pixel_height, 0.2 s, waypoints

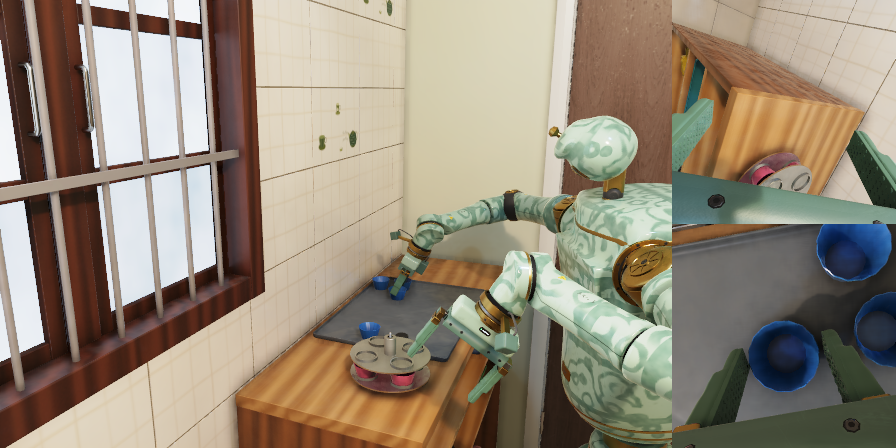R 179 569 1567, -41 90 16, 35 -1 94, 61. L 172 445 820, -54 82 15, -79 -57 22, 110. Base. Camera 609, 0 23 97, 100 1 0

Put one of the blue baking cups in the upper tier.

R396287036500500501498 L443371164 B500500500
